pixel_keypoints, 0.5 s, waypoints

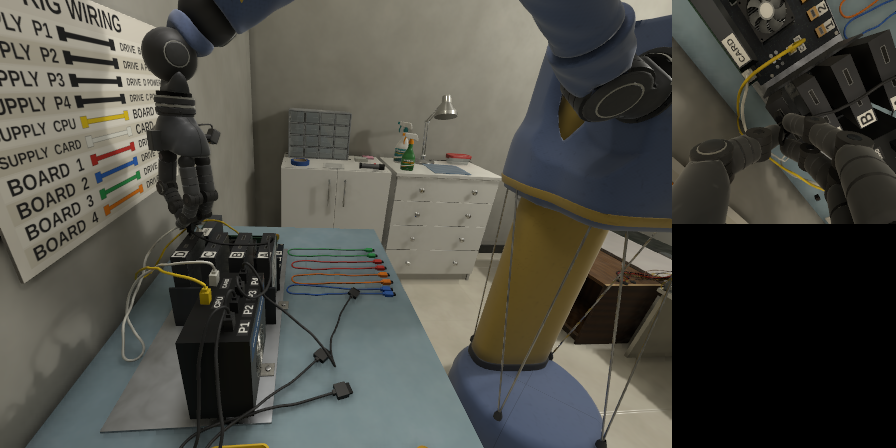R -278 -15 558, -7 94 34, 87 23 -45, 0, tips 0 -11 176, 15 8 177, -15 7 177. Base. Camera 1231, 7 -91 -41

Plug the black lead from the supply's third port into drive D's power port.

R344386498347484498354487498t500504498i500497499m500497498 B500500500
